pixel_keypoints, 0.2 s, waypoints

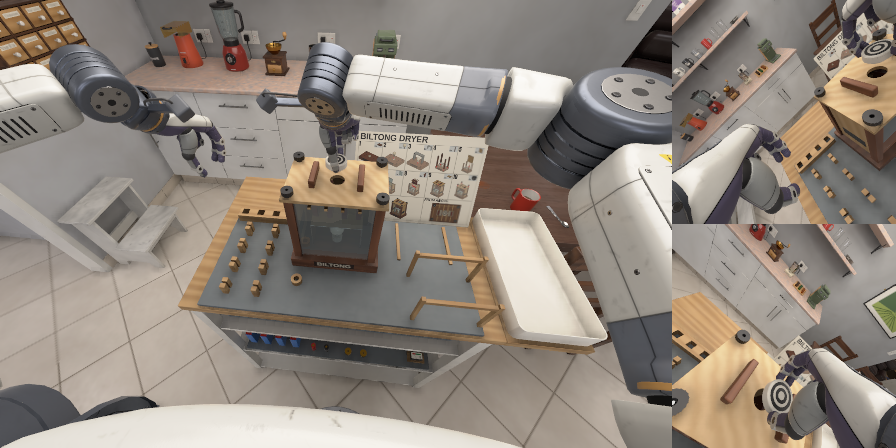R 0 -149 567, 10 65 75, 7 -76 65, 41, tips 14 16 124, 25 72 125, 7 72 125, -10 43 56, -22 42 51. L -273 -131 543, 0 65 76, -28 73 -62, 39, tips 15 -20 124, 23 -74 125, 6 -74 125, -10 -40 66, -21 -39 59. Base. Head 6 50. Camera 693, 0 -65 -76

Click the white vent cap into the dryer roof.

R493330524498417530500398512t503530492i497485496m499484495r500500500l500500500 L349326500365422496383396504t501500500i500500500m500500500r500501500l500500500 B500500500
